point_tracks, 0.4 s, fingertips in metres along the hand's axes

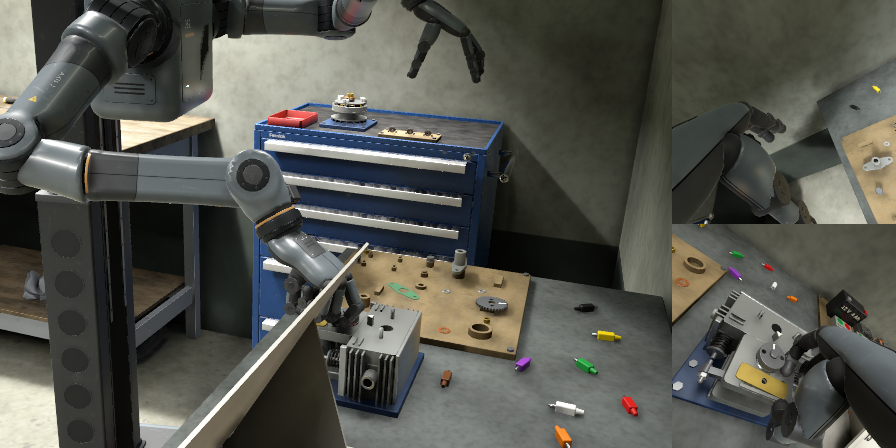R -22 139 1005, -5 95 32, 87 20 -46, 16, tips 17 23 108, 26 66 109, 6 45 64, -14 43 56. L 204 -283 1372, -4 95 32, -99 -7 7, 96, tips 17 13 122, 29 -106 123, 6 -107 125, -18 -107 121. Base. Camera 522, 4 -95 -32
0: (323.5, 242.1, 0.966)
1: (308.0, 320.4, 1.013)
2: (330.5, 327.4, 0.997)
3 thumb: (0.017, 0.023, 0.108)
4 index: (0.026, 0.066, 0.109)
5 middle: (0.006, 0.045, 0.064)
6 ring: (-0.014, 0.043, 0.056)
10: (449.5, 6.0, 1.334)
11: (412.5, 70.7, 1.377)
12: (474.6, 74.2, 1.368)
13 thumb: (0.017, 0.013, 0.122)
14 index: (0.029, -0.106, 0.123)
15 middle: (0.006, -0.107, 0.125)
16 ring: (-0.018, -0.107, 0.121)
base: (0.000, 0.000, 0.000)

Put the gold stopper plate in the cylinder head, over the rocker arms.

0: (324.1, 229.6, 0.959)
1: (309.0, 309.3, 1.005)
2: (330.3, 315.8, 0.989)
3 thumb: (0.017, 0.025, 0.108)
4 index: (0.025, 0.066, 0.109)
6 ring: (-0.013, 0.043, 0.056)
10: (449.5, 6.0, 1.334)
11: (412.6, 70.7, 1.377)
12: (474.6, 74.2, 1.368)
